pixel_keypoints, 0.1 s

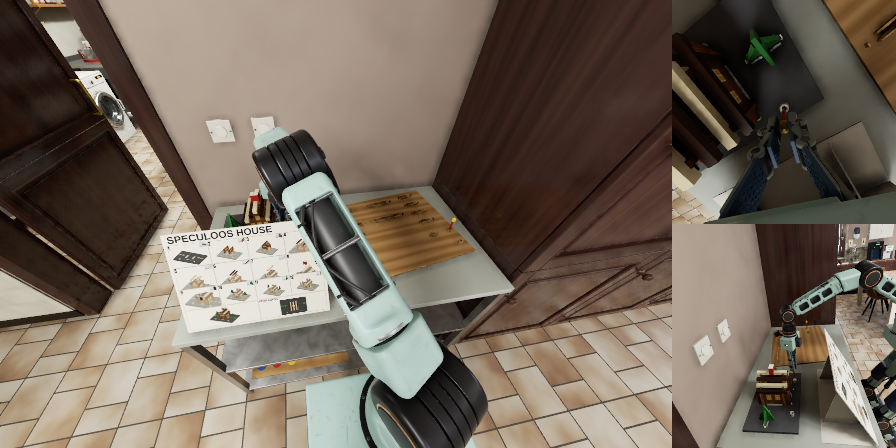R -189 -10 835, 0 72 70, 99 9 -9, 12. Base. Camera 694, 0 -72 -70

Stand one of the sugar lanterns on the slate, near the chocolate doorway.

R443459506446497505452497507 B500500500
